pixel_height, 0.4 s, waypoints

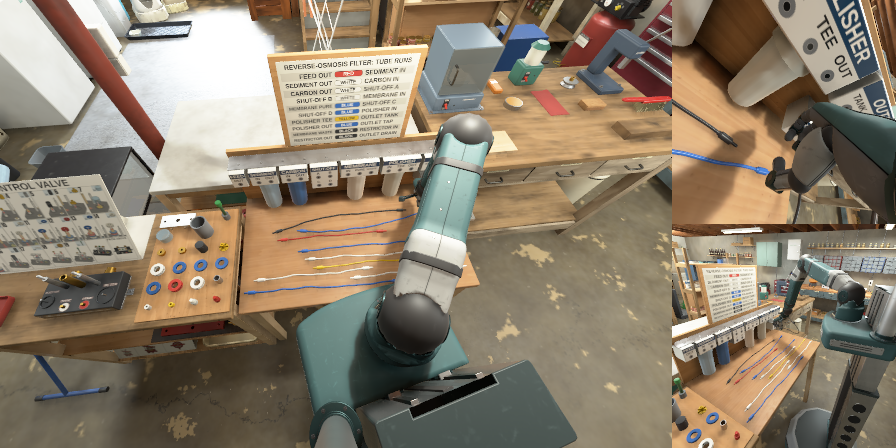R 341 867 660, 21 98 -1, 10 -1 99, 18, tips 16 24 106, 17 70 108, 6 44 74. Base. Head -18 58. Camera 980, 0 85 53, 100 0 0

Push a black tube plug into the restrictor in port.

R401202057502454469501t500500500i500500499m500500499 E500500
